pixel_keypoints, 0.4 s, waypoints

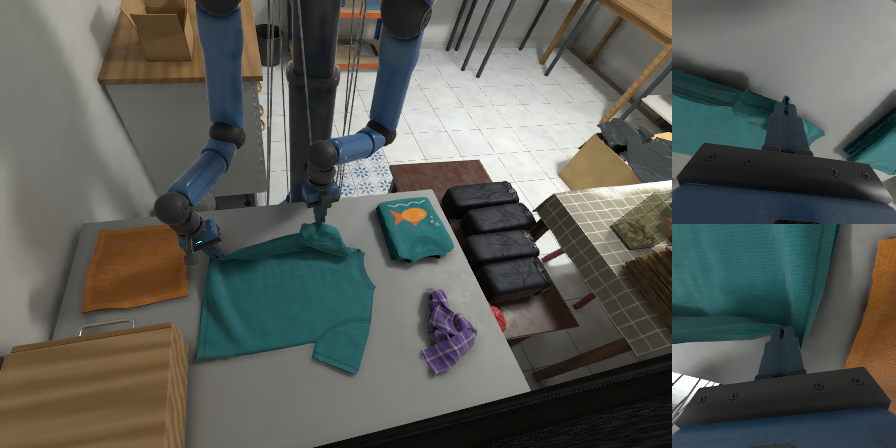R -340 84 949, 15 53 83, -92 38 -7, 3. L -49 -18 1003, -6 69 72, 92 -23 31, 3. Base. Camera 900, 10 -58 -81

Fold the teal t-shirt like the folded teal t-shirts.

R359504519383535517378538518 L479439543481480543476482545 B500500500
